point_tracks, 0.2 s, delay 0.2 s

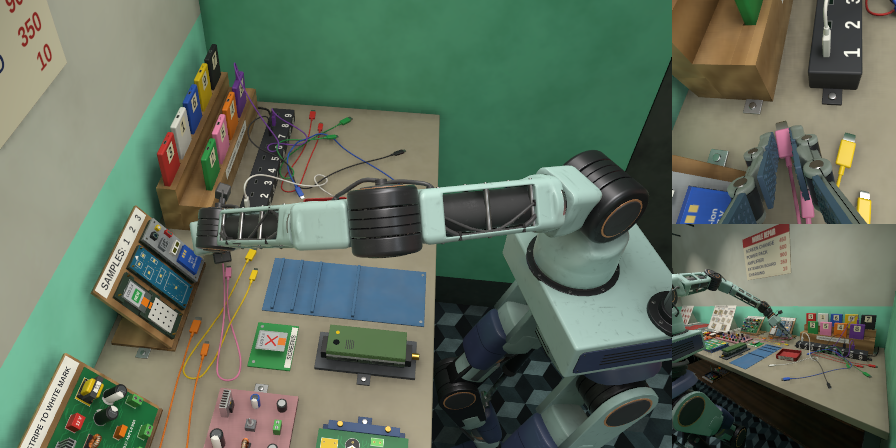R -239 36 1361, -15 9 98, 97 -16 17, 15. Base. Camera 1044, 0 -71 -71
0: (218.1, 235.9, 1.243)
1: (210.8, 241.6, 1.358)
2: (227.7, 238.8, 1.364)
base: (0.000, 0.000, 0.000)

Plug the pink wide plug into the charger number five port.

0: (232.5, 218.8, 1.216)
1: (221.3, 224.3, 1.329)
2: (231.3, 224.9, 1.334)
